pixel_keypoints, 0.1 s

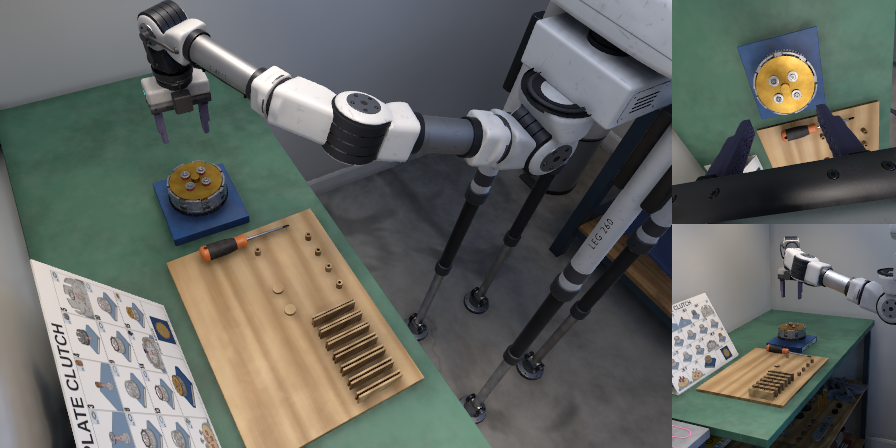R -297 -184 1019, -8 62 78, 89 -31 33, 70. Base. Camera 933, 7 -62 -78

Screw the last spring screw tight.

done
